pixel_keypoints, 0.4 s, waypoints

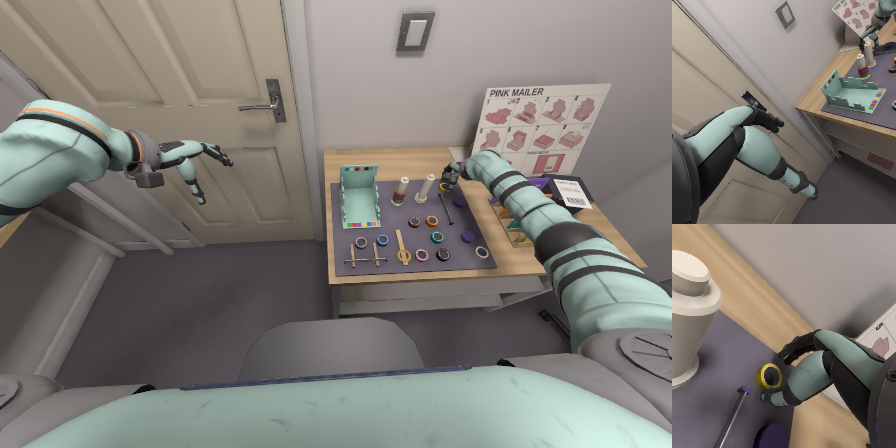R 392 -145 790, -1 54 84, 12 -84 53, 48, tips 13 9 105, 20 70 105, 5 70 105. L -244 -89 452, 19 49 85, -30 85 -43, 81, tips 13 10 103, 18 -89 104, 3 -90 105. Base. Camera 1434, 0 -54 -84

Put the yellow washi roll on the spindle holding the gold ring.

R623404523609455517606431523t500500500i500500500m500500499 L330358502 B500500500
